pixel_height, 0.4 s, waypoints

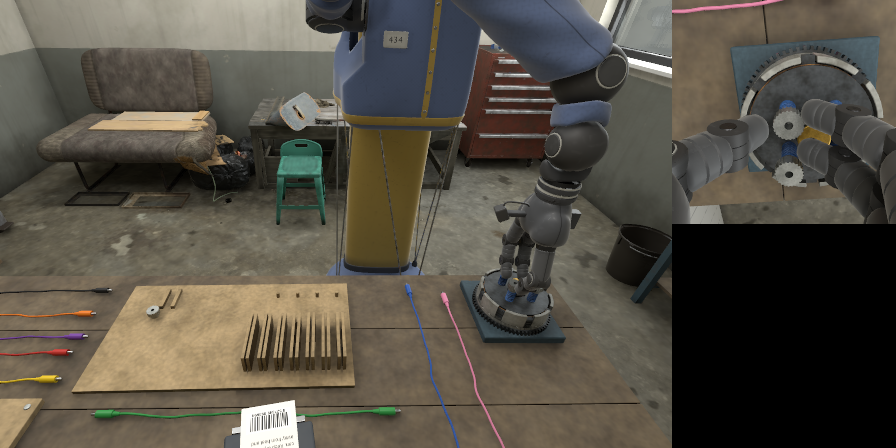R 355 453 485, 0 100 -1, 13 1 99, 21, tips 0 -23 177, 15 21 178, -15 21 178. Base. Camera 579, 1 57 82, 100 -1 0

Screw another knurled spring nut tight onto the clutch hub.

R516280116500482500500t500501500i500499500m500500500 B500500500
